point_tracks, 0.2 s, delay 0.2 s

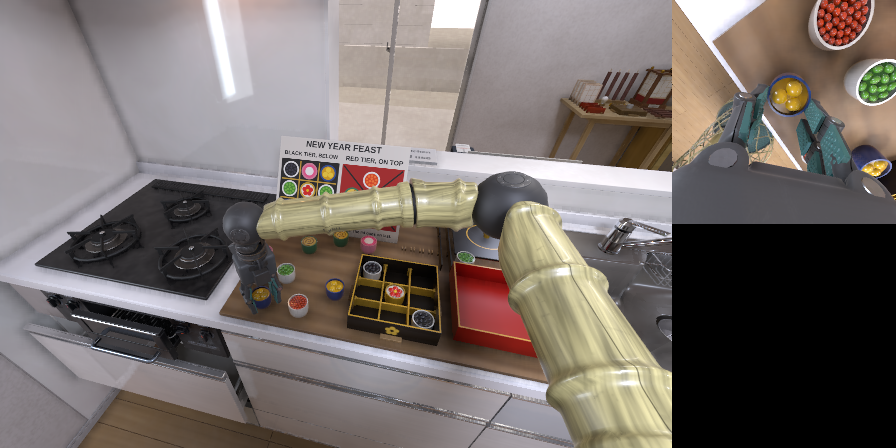R -181 181 741, 0 79 61, 85 -33 42, 49. Base. Camera 654, 0 -79 -61
0: (254.0, 261.6, 0.667)
1: (248.5, 302.1, 0.727)
2: (275.0, 290.1, 0.756)
base: (0.000, 0.000, 0.000)

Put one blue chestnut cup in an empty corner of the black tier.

0: (253.0, 255.9, 0.657)
1: (247.8, 297.6, 0.716)
2: (274.1, 285.4, 0.746)
